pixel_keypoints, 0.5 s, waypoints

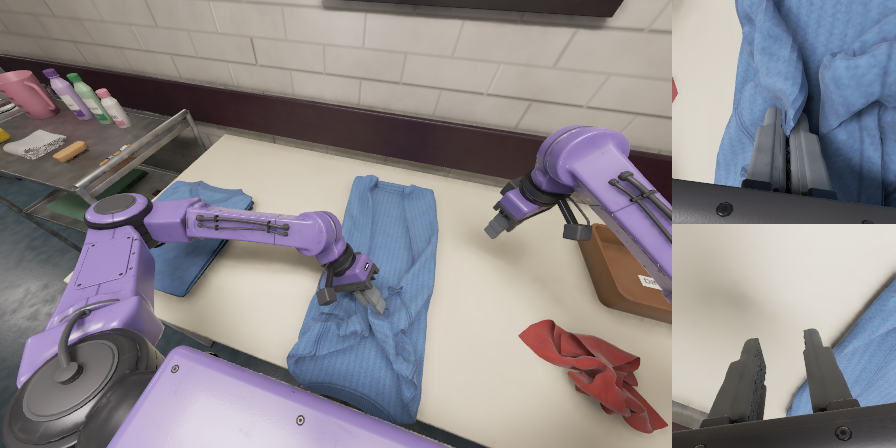R 361 8 528, 4 51 86, -92 35 -17, 32. L 86 172 508, 59 75 30, -69 26 67, 7. Base. Head 17 52. Camera 555, 0 -62 -78

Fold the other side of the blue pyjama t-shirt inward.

R699453500 L498560529528619511535618518 B500500500
